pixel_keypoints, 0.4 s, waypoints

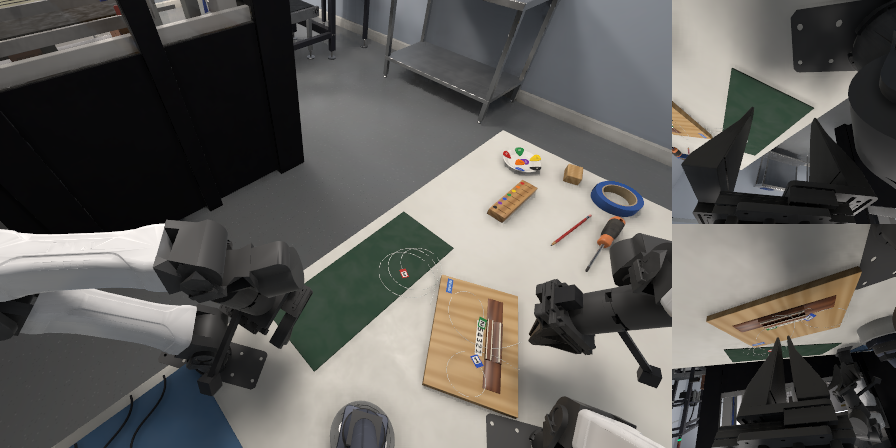R 345 197 564, -52 37 77, -43 67 -61, 10. L -120 187 580, 24 40 88, -84 -37 39, 75. Camera 642, 0 -65 -76

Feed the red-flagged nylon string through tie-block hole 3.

R774630453697638472692657473
